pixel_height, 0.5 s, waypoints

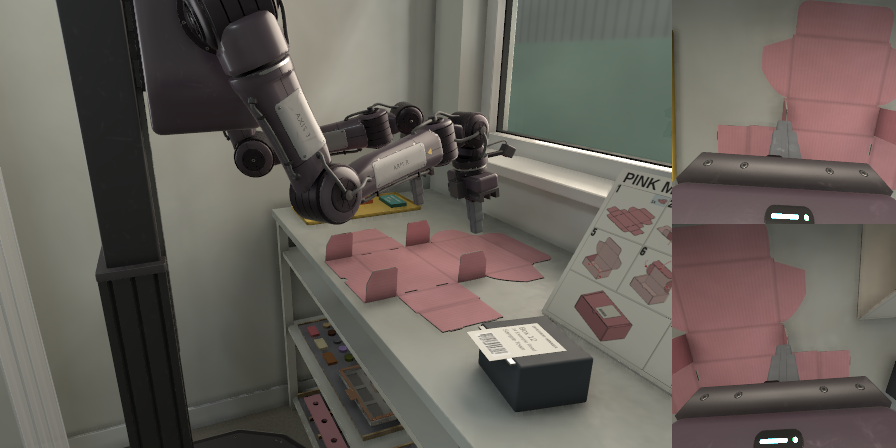R 286 355 992, 16 99 3, 36 -3 -93, 0. L 196 351 1195, 18 98 11, 37 3 -93, 0. Base. Camera 477, -1 32 95, 100 3 0

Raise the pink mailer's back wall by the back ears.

R475262038493499519540 L418230040493499518540 B500500500
